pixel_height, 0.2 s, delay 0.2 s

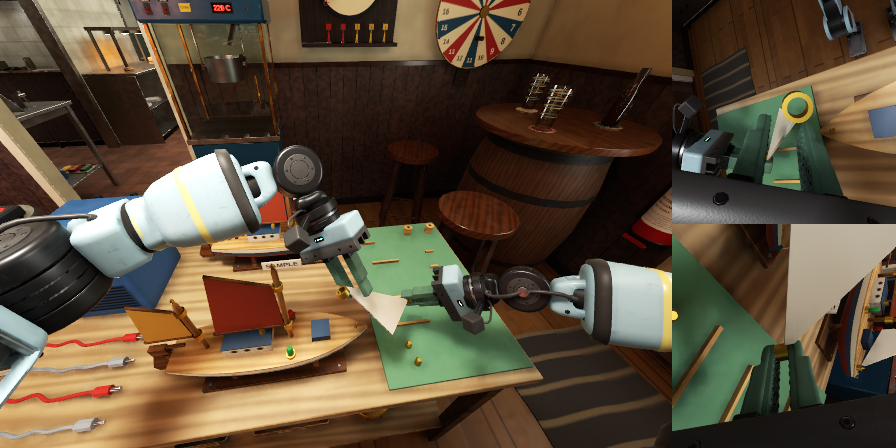R 162 465 310, -76 58 29, -54 -81 22, 10. L 34 334 241, 45 79 -41, -76 59 29, 24. Base. Head -8 39. Camera 585, 0 63 77, 100 0 0

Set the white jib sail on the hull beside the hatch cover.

R408297120500500500497 L357289247500500500486 E500500
